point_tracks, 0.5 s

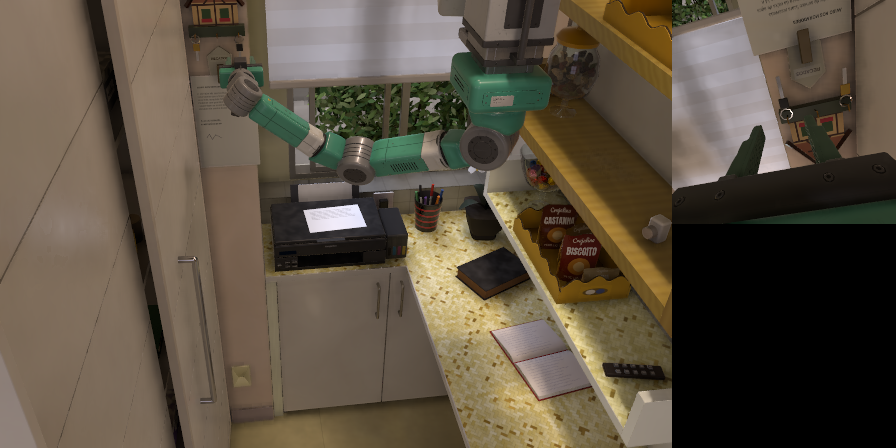R -258 -438 1859, -14 -57 81, -99 7 -12, 50. Base. Camera 2374, 1 -82 -58
0: (240.7, 78.7, 1.762)
1: (252.5, 60.2, 1.863)
2: (226.4, 61.4, 1.854)
base: (0.000, 0.000, 0.000)

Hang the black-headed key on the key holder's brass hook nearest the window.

0: (240.4, 79.2, 1.757)
1: (252.4, 60.7, 1.859)
2: (226.2, 61.8, 1.851)
